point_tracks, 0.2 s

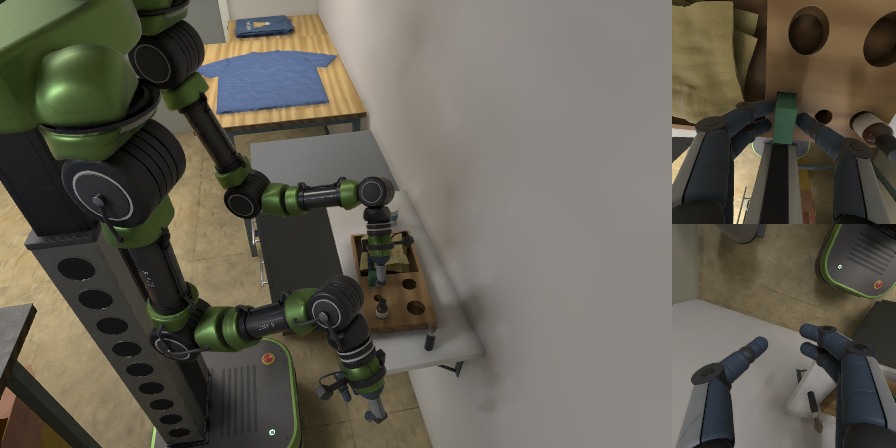R 46 332 799, 2 75 67, -58 -54 62, 35, tips 0 -27 145, 12 25 147, -12 25 147. L 107 134 1118, 2 72 69, 9 69 -72, 25, tips 0 22 145, 12 -21 146, -12 -21 146. Base. Camera 904, -2 -74 -67
0: (360.9, 368.4, 0.719)
1: (368.8, 414.0, 0.782)
2: (350.7, 390.6, 0.816)
3: (0.000, -0.027, 0.145)
4: (0.012, 0.025, 0.147)
5: (-0.012, 0.025, 0.147)
10: (378.4, 242.7, 1.035)
11: (377.8, 281.4, 1.101)
12: (374.9, 268.0, 1.134)
13: (0.000, 0.022, 0.145)
14: (0.012, -0.021, 0.146)
15: (-0.012, -0.021, 0.146)
base: (0.000, 0.000, 0.000)

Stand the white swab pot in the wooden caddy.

0: (361.1, 368.6, 0.719)
1: (368.9, 414.3, 0.782)
2: (350.8, 390.7, 0.816)
4: (0.012, 0.025, 0.146)
5: (-0.012, 0.026, 0.147)
10: (378.5, 242.6, 1.034)
11: (377.9, 281.8, 1.100)
12: (374.9, 267.5, 1.135)
13: (0.000, 0.023, 0.145)
14: (0.012, -0.022, 0.146)
15: (-0.012, -0.022, 0.146)
